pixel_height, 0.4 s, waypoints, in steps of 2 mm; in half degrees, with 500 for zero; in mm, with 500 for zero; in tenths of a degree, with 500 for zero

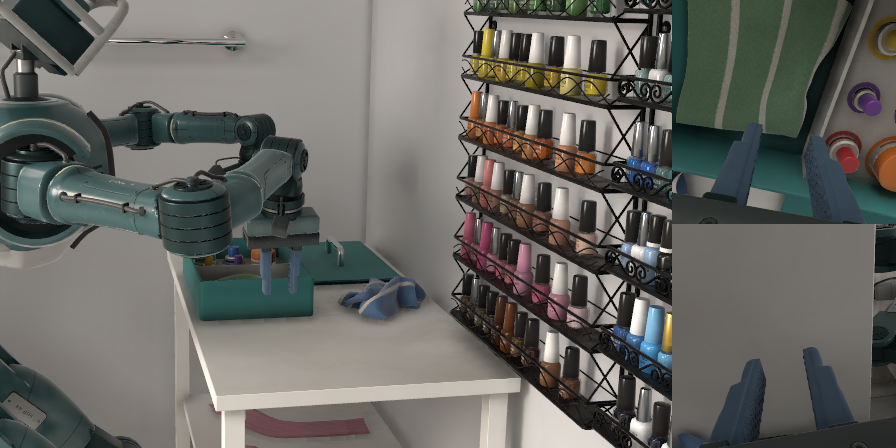R -78 437 1616, -2 99 17, -97 2 -26, 30. L -143 456 2049, 3 100 -1, -25 1 97, 34. Base. Camera 1273, 0 20 98, 100 -2 0

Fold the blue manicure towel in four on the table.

R297279411512548501500 L308232410503482487500 B500500500
